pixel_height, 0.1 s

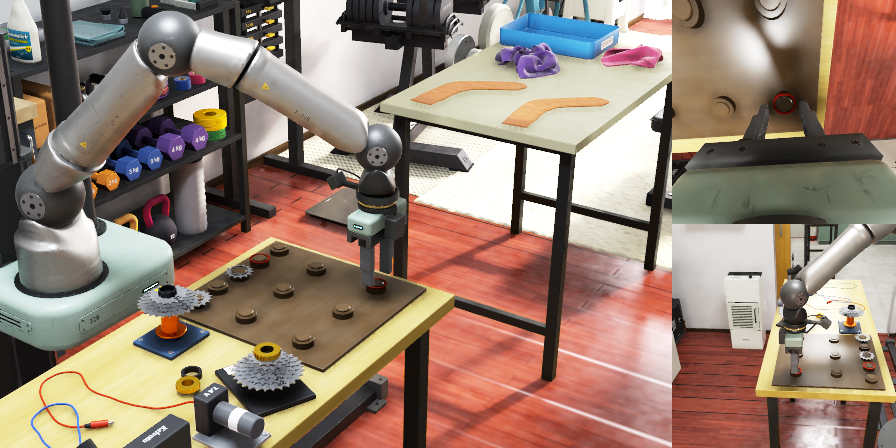R 59 865 1604, 0 100 0, 57 0 82, 44. Camera 900, -1 43 90, 100 1 0

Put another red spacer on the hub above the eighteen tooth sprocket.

R376272033500500500500
